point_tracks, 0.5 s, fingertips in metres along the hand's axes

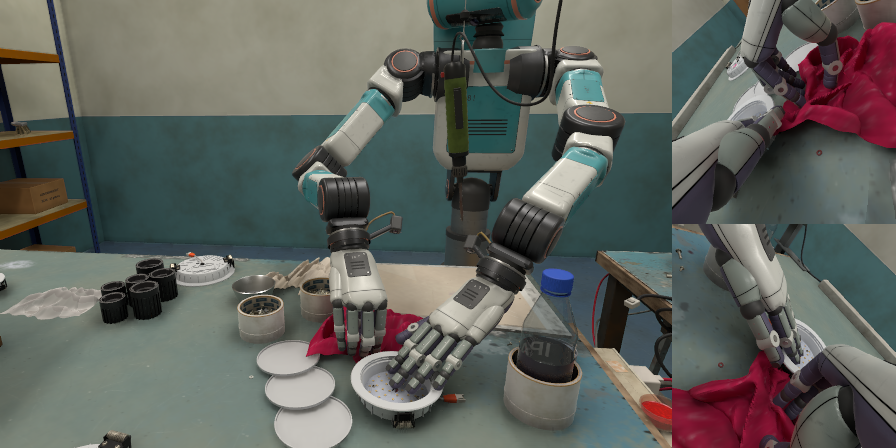R 47 174 629, 1 96 29, 18 28 -94, 25, tips 15 25 122, 21 66 123, 4 65 123, -13 62 120, -27 65 108. L 160 204 596, 0 96 29, 88 -14 45, 26, tips 56 -104 74, 26 -140 92, 5 -150 97, -17 -142 92, -40 -121 80. Camera 1148, -1 -96 -30
0: (367.8, 265.2, 0.594)
1: (363.2, 332.1, 0.650)
2: (370.9, 348.8, 0.608)
3 thumb: (0.015, 0.025, 0.122)
4 index: (0.021, 0.066, 0.123)
5 middle: (0.004, 0.065, 0.123)
6 ring: (-0.013, 0.062, 0.120)
7 little: (-0.027, 0.065, 0.108)
10: (455.7, 290.0, 0.561)
11: (461.3, 363.1, 0.606)
12: (436.3, 372.7, 0.586)
13 thumb: (0.056, -0.104, 0.074)
14 index: (0.026, -0.140, 0.092)
15 middle: (0.005, -0.150, 0.097)
16 ring: (-0.017, -0.142, 0.092)
17 little: (-0.040, -0.121, 0.080)

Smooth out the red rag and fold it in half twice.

0: (367.6, 267.1, 0.594)
1: (364.4, 336.4, 0.644)
2: (369.5, 347.6, 0.615)
3 thumb: (0.015, 0.033, 0.122)
4 index: (0.021, 0.060, 0.122)
5 middle: (0.004, 0.056, 0.123)
6 ring: (-0.013, 0.050, 0.120)
7 little: (-0.028, 0.057, 0.108)
10: (457.3, 292.3, 0.560)
11: (463.2, 364.6, 0.607)
12: (438.0, 374.7, 0.586)
14 index: (0.027, -0.140, 0.093)
15 middle: (0.005, -0.149, 0.098)
17 little: (-0.040, -0.118, 0.083)
